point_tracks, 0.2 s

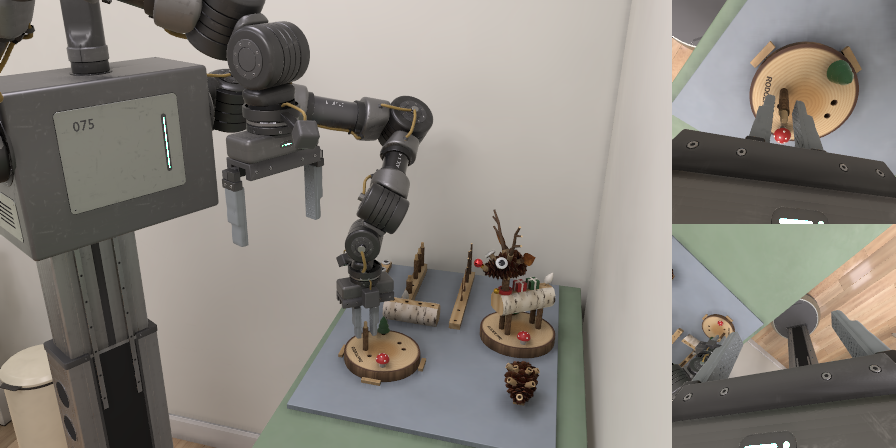R -74 -3 817, 2 92 38, -71 28 -64, 110. L 63 225 1353, 3 93 37, 96 -13 26, 23. Base. Camera 1662, -2 -92 -38
0: (272.1, 129.0, 0.771)
1: (314.5, 207.4, 0.859)
2: (236.0, 235.6, 0.775)
10: (364.0, 278.4, 1.308)
11: (374.2, 327.3, 1.358)
12: (354.9, 330.9, 1.347)
base: (0.000, 0.000, 0.000)

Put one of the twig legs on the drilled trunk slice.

0: (272.2, 128.9, 0.771)
1: (314.6, 207.3, 0.859)
2: (236.1, 235.5, 0.776)
10: (364.1, 277.6, 1.307)
11: (374.3, 326.5, 1.358)
12: (355.0, 330.1, 1.346)
